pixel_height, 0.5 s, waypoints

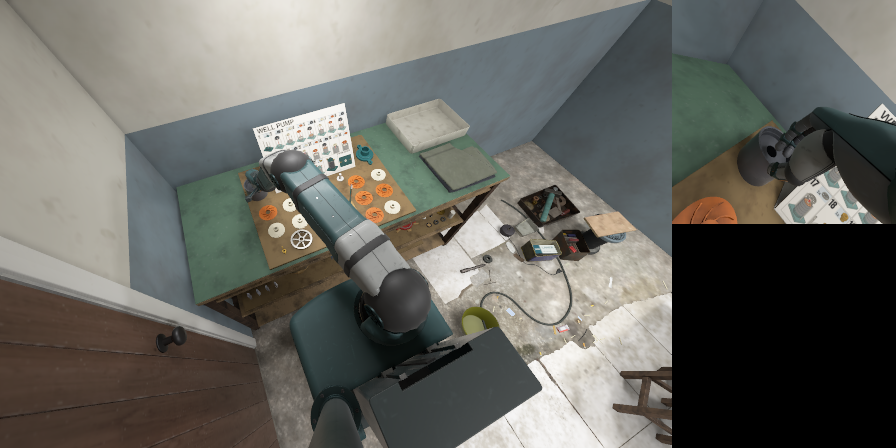R -347 870 694, -13 98 18, -59 -22 78, 20, tips 15 29 124, 21 64 125, 4 64 125. Base. Head -24 60. Camera 983, 0 86 50, 100 0 0

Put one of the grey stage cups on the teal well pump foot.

R254186108501500501500t500500499i500500500m500501500 B499500500 E500496
